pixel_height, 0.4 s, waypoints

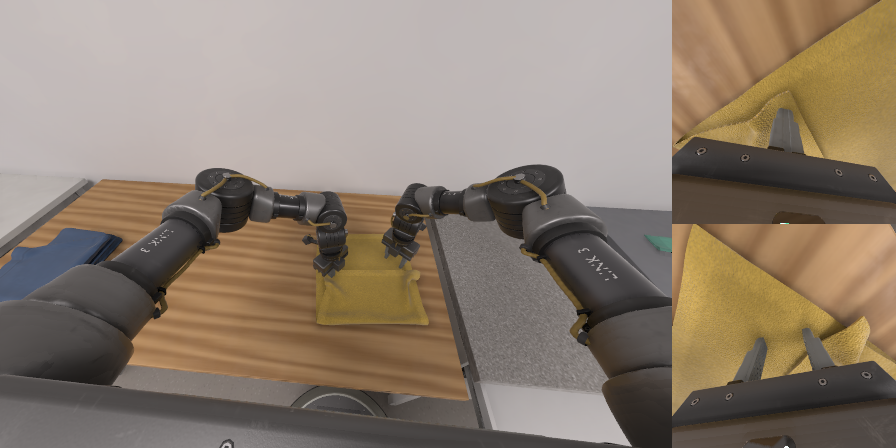R 209 683 443, 0 100 0, 73 0 -69, 50. L -15 678 386, 0 100 0, 68 0 73, 0. Base. Head 5 48. Camera 827, 0 74 67, 100 0 0

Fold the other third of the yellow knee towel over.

R393259143 L327272148500500500500 B500500500 E501500
